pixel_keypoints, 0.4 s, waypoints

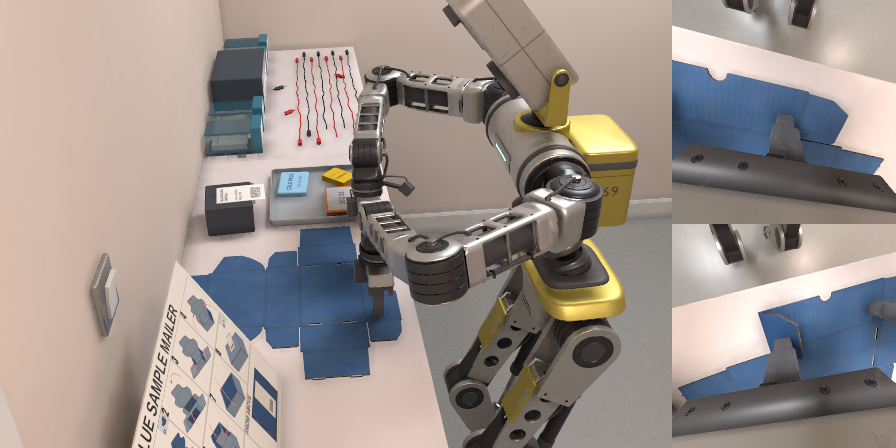R 73 52 1636, 5 95 30, 5 30 -95, 0. L 84 169 1505, 4 86 52, 6 51 -86, 0. Base. Camera 1823, -4 -85 -52

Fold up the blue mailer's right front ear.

R531480500533558499534563499 L540556502542635503540625503 B500500500
